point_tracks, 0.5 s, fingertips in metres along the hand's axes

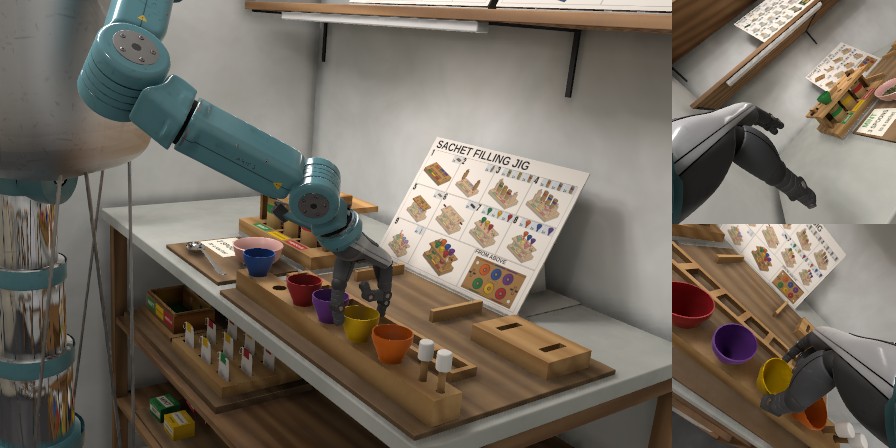R 37 130 1089, -7 96 26, 83 -9 56, 40, tips 15 9 124, 15 84 125, 7 43 74. L -490 -219 1692, 43 82 36, -86 50 -10, 96, tips 15 12 123, 21 -106 124, 4 -106 125. Base. Camera 495, 7 -96 -26
0: (366.6, 233.2, 1.057)
1: (343.3, 314.3, 1.072)
2: (375.9, 308.0, 1.105)
3 thumb: (0.015, 0.009, 0.124)
4 index: (0.015, 0.084, 0.125)
5 middle: (0.007, 0.043, 0.074)
10: (92.7, 81.1, 1.648)
11: (99.1, 140.1, 1.686)
12: (144.1, 115.6, 1.698)
13 thumb: (0.015, 0.012, 0.123)
14 index: (0.021, -0.106, 0.124)
15 middle: (0.004, -0.106, 0.125)
base: (0.000, 0.000, 0.000)

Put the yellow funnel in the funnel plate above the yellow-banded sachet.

0: (366.5, 233.2, 1.057)
1: (349.5, 313.1, 1.078)
2: (370.0, 309.1, 1.099)
3 thumb: (0.017, 0.037, 0.120)
4 index: (0.018, 0.055, 0.120)
5 middle: (0.006, 0.043, 0.072)
